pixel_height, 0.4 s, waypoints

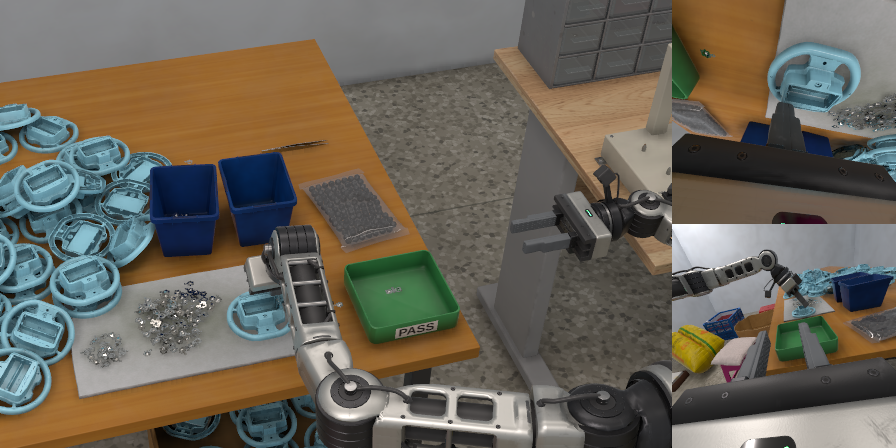R 334 1169 1296, -96 0 -29, -29 0 96, 38. L -54 1252 1252, -15 86 48, -96 0 -29, 0. Camera 1304, 2 66 75, 100 -3 0

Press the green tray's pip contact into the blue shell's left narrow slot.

R524235134 L277300024
